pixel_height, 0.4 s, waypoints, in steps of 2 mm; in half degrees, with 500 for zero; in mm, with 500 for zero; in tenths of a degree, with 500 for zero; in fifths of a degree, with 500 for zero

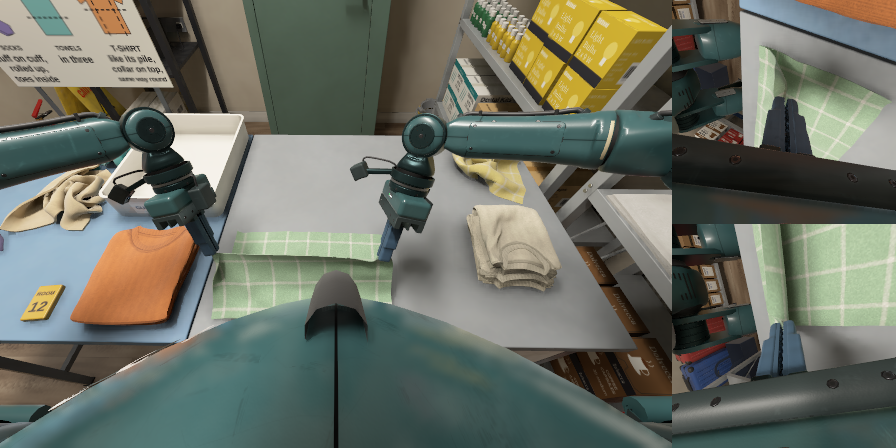R 88 425 259, -23 86 -46, -7 46 88, 2. L -230 420 267, 23 89 -40, 6 40 92, 2. Base. Head 0 53. Camera 1348, 0 79 61, 100 0 0

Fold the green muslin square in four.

R379242445494498496501 L221237447498502507498 B500500500
